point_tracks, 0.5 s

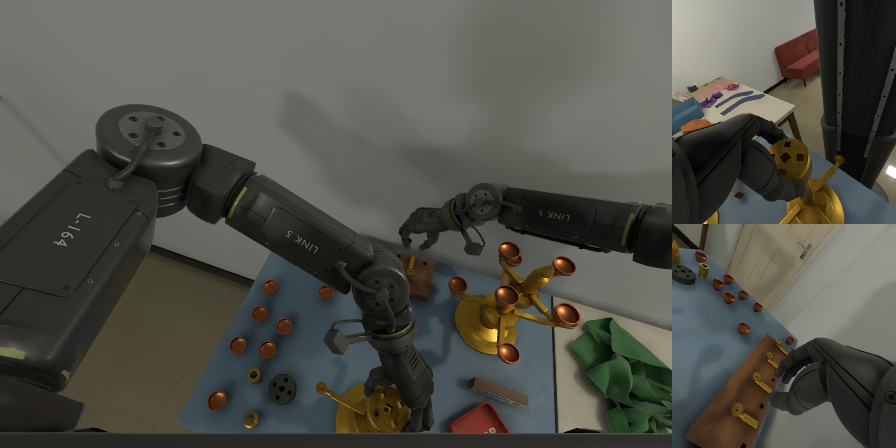R 181 46 713, 0 58 81, -94 -28 20, 18, tips 13 24 104, 20 54 105, 5 54 105, -9 34 56, -18 33 50. L 73 262 447, -26 77 58, -74 -54 39, 53, tips 12 -8 104, 20 -73 106, 5 -74 105, -8 -36 47, -18 -35 43. Base. Head 0 54. Camera 790, 0 -58 -81
0: (427.2, 210.8, 0.615)
1: (423.0, 245.7, 0.709)
2: (406.5, 240.8, 0.717)
3: (0.013, 0.024, 0.104)
4: (0.020, 0.054, 0.105)
5: (0.005, 0.054, 0.105)
6: (-0.009, 0.034, 0.056)
7: (-0.018, 0.033, 0.050)
10: (421.4, 364.5, 0.377)
11: (366.2, 388.4, 0.461)
12: (407.6, 427.8, 0.433)
13: (0.012, -0.008, 0.104)
14: (0.020, -0.073, 0.106)
15: (0.005, -0.074, 0.105)
16: (-0.008, -0.036, 0.047)
17: (-0.018, -0.035, 0.043)
base: (0.000, 0.000, 0.000)
head: (0.001, 0.950)

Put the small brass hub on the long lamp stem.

0: (427.2, 210.8, 0.615)
1: (423.1, 245.7, 0.709)
2: (406.5, 240.8, 0.717)
3: (0.013, 0.024, 0.105)
4: (0.020, 0.055, 0.105)
7: (-0.018, 0.033, 0.049)
10: (417.9, 367.7, 0.393)
11: (369.1, 393.8, 0.475)
12: (400.8, 424.1, 0.452)
13: (0.016, -0.042, 0.096)
14: (0.018, -0.055, 0.104)
15: (0.005, -0.056, 0.102)
16: (-0.009, -0.036, 0.046)
17: (-0.018, -0.036, 0.043)
head: (0.003, 0.949)
